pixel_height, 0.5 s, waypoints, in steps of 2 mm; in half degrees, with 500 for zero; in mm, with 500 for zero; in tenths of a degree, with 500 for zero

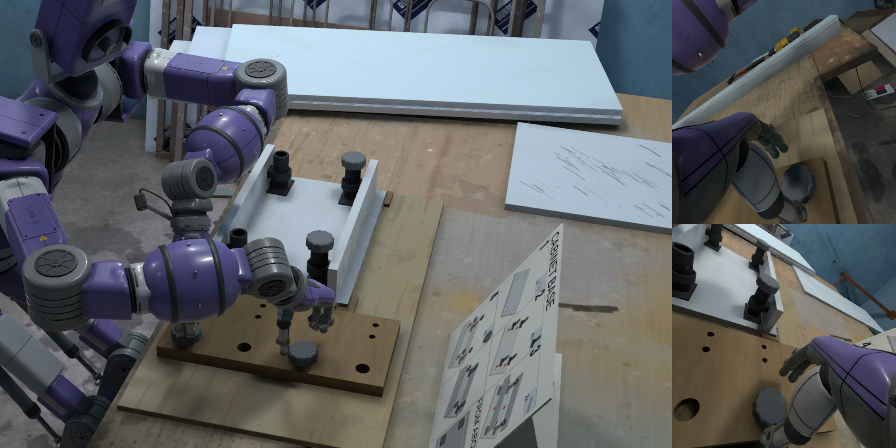R -4 1078 1318, 0 100 0, 65 0 76, 68, tips 15 5 124, 24 88 126, 7 88 125, -10 40 66. L -199 1079 1360, 0 100 0, -13 0 99, 68, tips 15 -5 125, 23 -88 125, 6 -88 125, -10 -40 66. Base. Camera 1941, 3 55 84, 100 -5 0

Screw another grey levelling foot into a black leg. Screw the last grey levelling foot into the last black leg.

R302348416500500500484t500509501i499493500m500491500r500500500 L185328416500500500485t500493500i500509500m500509500r500500500 B500500500
